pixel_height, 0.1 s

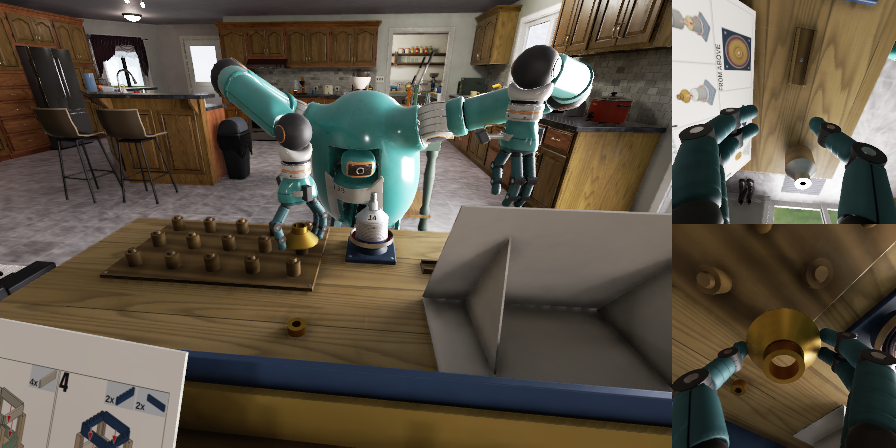R -80 334 648, 1 100 1, 77 -1 63, 77, tips 0 -48 146, 12 46 147, -12 45 147. L 350 219 626, -1 100 0, 1 0 100, 57, tips 0 37 146, 12 -37 147, -12 -37 147. Base. Camera 423, 0 42 91, 100 0 0

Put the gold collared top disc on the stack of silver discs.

R315219124500500500486t500510500i500492500m500493500 L504193204500500500499t500500500i500501500m500500500
